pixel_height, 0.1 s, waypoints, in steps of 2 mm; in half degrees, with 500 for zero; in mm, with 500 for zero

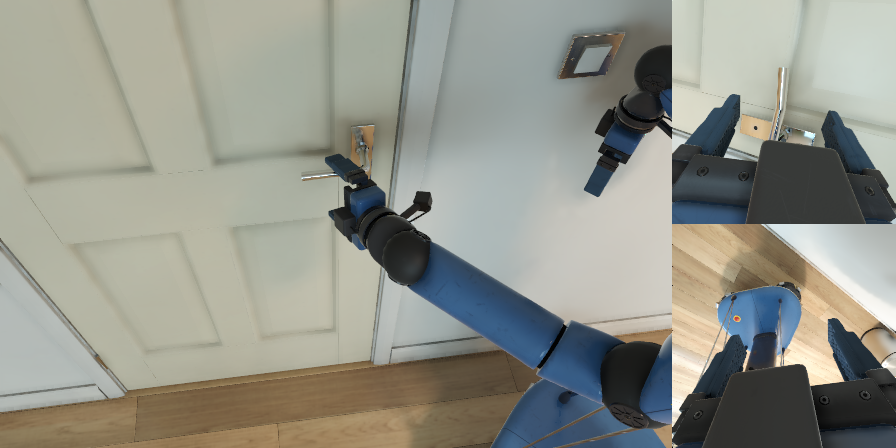R 485 783 686, 0 100 0, 61 0 79, 94. L 0 749 618, -45 32 83, -5 -94 34, 94. Camera 1794, 0 81 59, 100 0 0

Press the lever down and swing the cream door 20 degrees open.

R605169506 L327178515499502500460
